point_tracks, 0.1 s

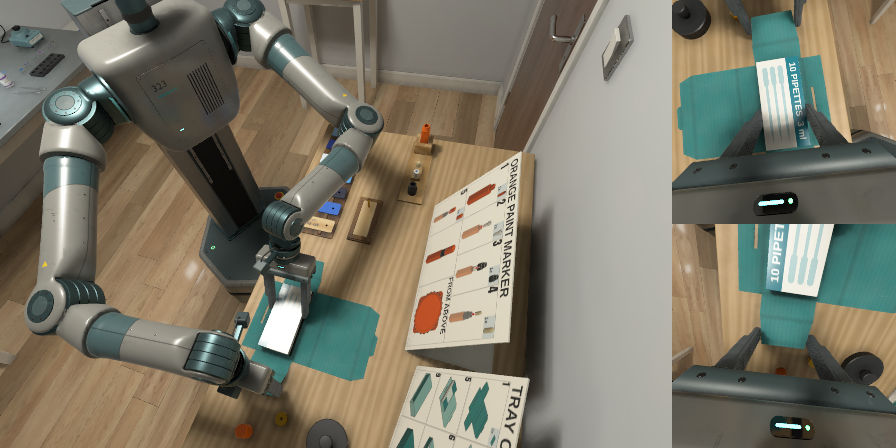R -174 359 790, 10 55 83, 94 21 -25, 86. L -118 208 875, -3 83 56, -95 -20 25, 78. Base. Camera 867, -10 -53 -84
0: (240.3, 372.1, 0.690)
1: (237.0, 374.8, 0.803)
2: (278.9, 390.2, 0.776)
10: (285.5, 269.9, 0.808)
11: (270.0, 301.1, 0.887)
12: (305.8, 311.4, 0.863)
base: (0.000, 0.000, 0.000)

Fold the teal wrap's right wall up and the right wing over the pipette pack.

0: (240.2, 362.1, 0.678)
1: (238.0, 366.1, 0.791)
2: (278.3, 380.4, 0.766)
10: (285.9, 271.4, 0.814)
11: (271.2, 302.0, 0.893)
12: (305.4, 311.9, 0.871)
